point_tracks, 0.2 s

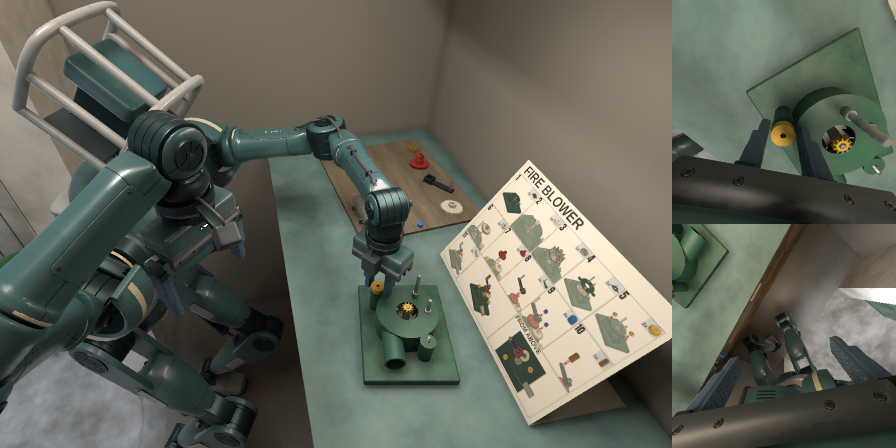R -178 72 563, -1 74 67, -52 57 -64, 110. L 87 127 829, 0 75 66, 75 44 -49, 35. Base. Camera 733, 1 -75 -67
0: (187.4, 208.7, 0.483)
1: (238.5, 246.6, 0.605)
2: (171.1, 307.6, 0.522)
10: (382.3, 243.0, 0.750)
11: (388.4, 292.0, 0.816)
12: (367.0, 278.2, 0.843)
base: (0.000, 0.000, 0.000)

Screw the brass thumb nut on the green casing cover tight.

0: (187.3, 208.7, 0.483)
1: (238.5, 246.6, 0.605)
2: (171.1, 307.6, 0.522)
10: (382.1, 242.9, 0.749)
11: (390.8, 287.2, 0.824)
12: (364.3, 282.5, 0.833)
